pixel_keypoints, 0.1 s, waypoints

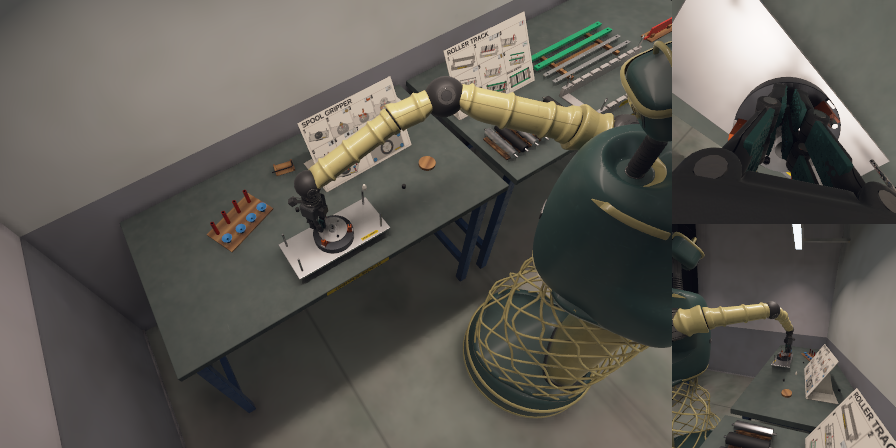R -65 3 1608, 10 55 83, 49 -75 44, 8. Base. Camera 2289, -11 -55 -83

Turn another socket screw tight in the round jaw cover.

R479468501482498505486496498 B500500500
